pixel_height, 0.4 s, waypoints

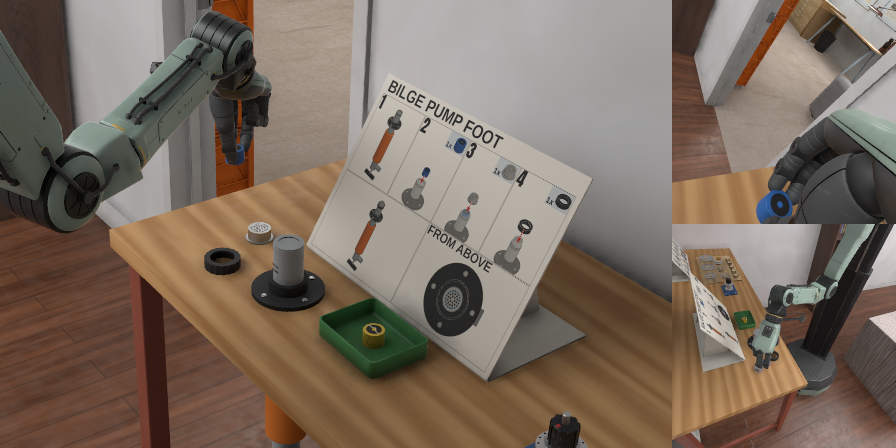R -135 775 1598, 1 100 5, 17 -5 98, 22, tips 19 35 149, 31 77 150, 8 76 149, -13 50 68. Base. Camera 918, 2 50 87, 100 -3 0

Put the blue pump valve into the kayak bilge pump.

R256172143499499501486t502513496i499492498m500496499r500500499 B500500500
